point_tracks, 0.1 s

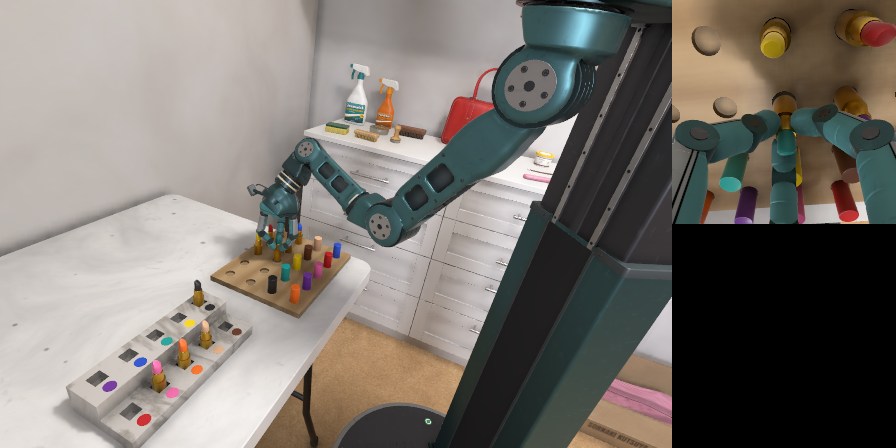R -149 50 926, -13 88 46, 87 -13 48, 10, tips 0 -12 152, 13 7 152, -12 7 152. Base. Camera 551, 12 -88 -46
0: (279.5, 199.8, 0.871)
1: (271.2, 243.4, 0.919)
2: (282.4, 241.6, 0.934)
3: (0.000, -0.012, 0.152)
4: (0.013, 0.007, 0.152)
5: (-0.012, 0.007, 0.152)
base: (0.000, 0.000, 0.000)

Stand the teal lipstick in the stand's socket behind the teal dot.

0: (275.7, 190.4, 0.844)
1: (269.4, 235.6, 0.894)
2: (277.1, 234.4, 0.904)
3: (0.000, -0.004, 0.148)
4: (0.002, 0.002, 0.146)
5: (0.000, 0.000, 0.146)
